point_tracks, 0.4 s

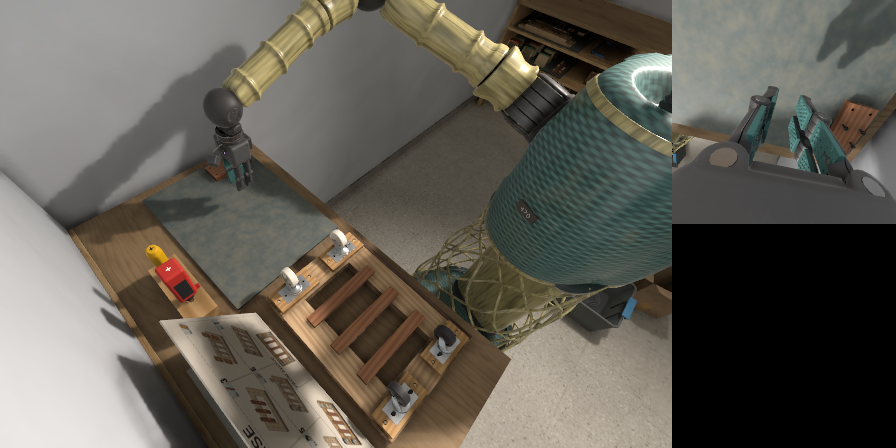R -275 -131 900, -8 58 81, -72 -60 36, 26. Base. Camera 1652, 8 -57 -81
0: (231.5, 144.9, 0.803)
1: (244.3, 182.0, 0.892)
2: (234.6, 173.2, 0.909)
base: (0.000, 0.000, 0.000)

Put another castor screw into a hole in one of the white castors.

0: (214.3, 128.7, 0.844)
1: (228.1, 165.5, 0.934)
2: (218.9, 157.3, 0.950)
